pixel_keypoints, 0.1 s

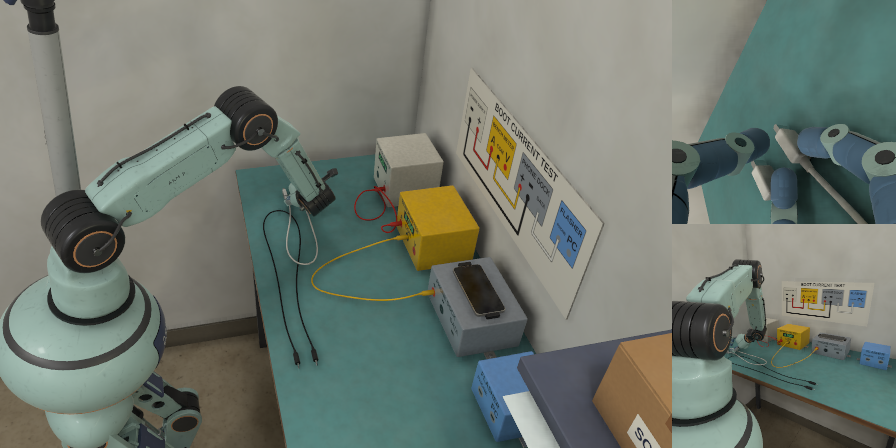R -103 -96 1797, -21 -12 97, 11 98 15, 23, tips 0 -19 146, 17 9 147, -17 10 146. Base. Camera 1119, 2 -76 -65

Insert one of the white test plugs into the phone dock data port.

R469454506461438505463460506i500500500m499499500
